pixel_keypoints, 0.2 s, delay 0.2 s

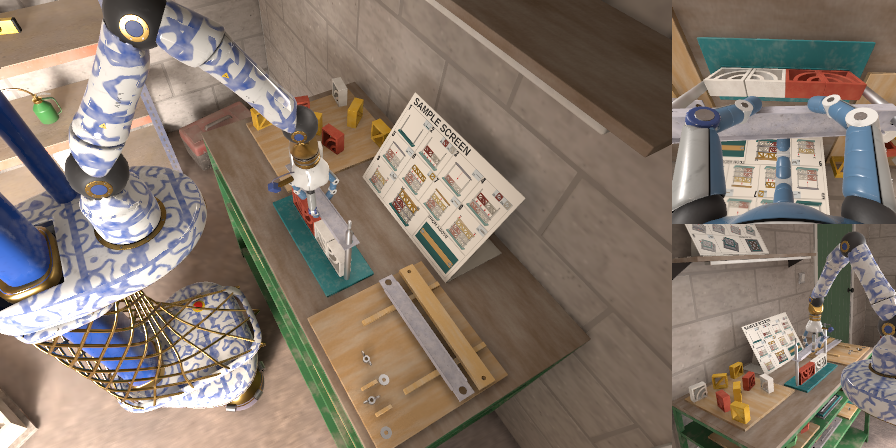R -49 -58 1053, 9 55 83, 0 -83 56, 56, tips 0 -37 146, 33 20 146, -29 16 148. Base. Camera 992, 0 -58 -81

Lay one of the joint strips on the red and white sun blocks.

R473423516480484519480455510t500507498i496502500m514489494 B500500500
